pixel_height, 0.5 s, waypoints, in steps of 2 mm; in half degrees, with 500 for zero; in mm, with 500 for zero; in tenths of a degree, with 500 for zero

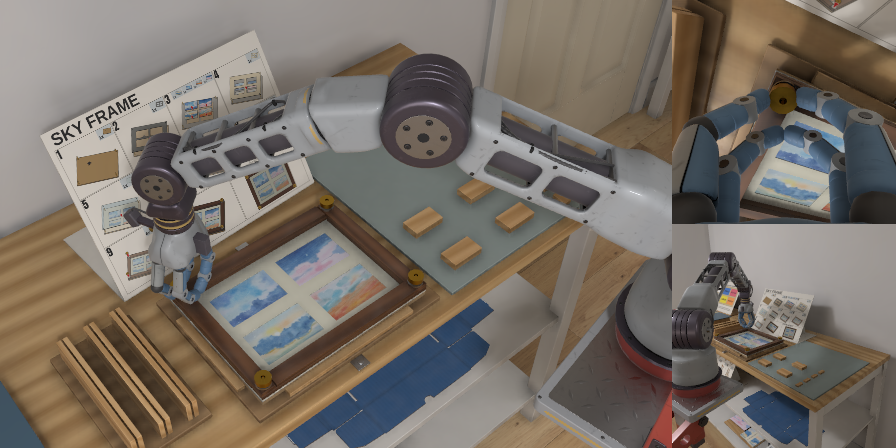R -232 1058 893, 0 100 0, 42 0 91, 19, tips 18 -18 146, 18 17 146, -18 6 142, -18 -7 142. Base. Camera 1919, 0 72 70, 100 0 0

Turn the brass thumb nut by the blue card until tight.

R176291431500622500485t500510496i500486495m500497498r500503499 B500500500
